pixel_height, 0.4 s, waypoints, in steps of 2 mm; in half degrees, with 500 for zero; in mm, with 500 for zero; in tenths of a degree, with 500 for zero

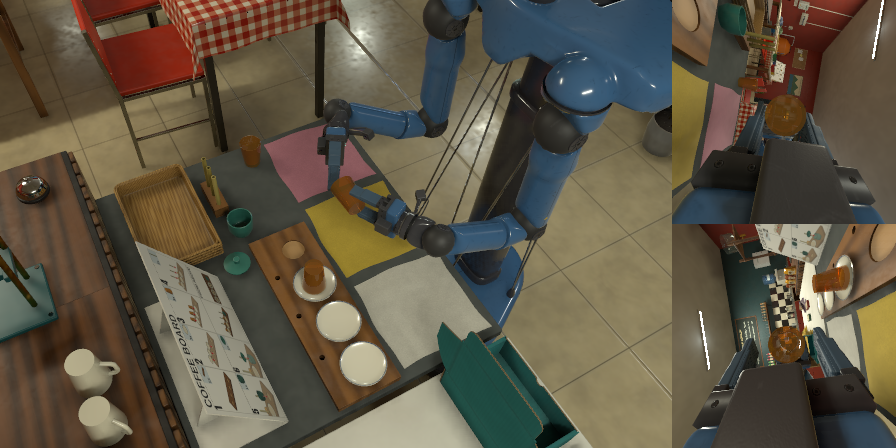R 27 1131 985, -4 0 -100, 0 100 0, 80. L 80 1132 907, -85 0 53, 0 -100 0, 51. Base. Camera 2130, 2 81 59, 100 -3 0

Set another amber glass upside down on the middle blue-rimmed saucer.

R310160491543505521500 L361228493455501476495 B500500500
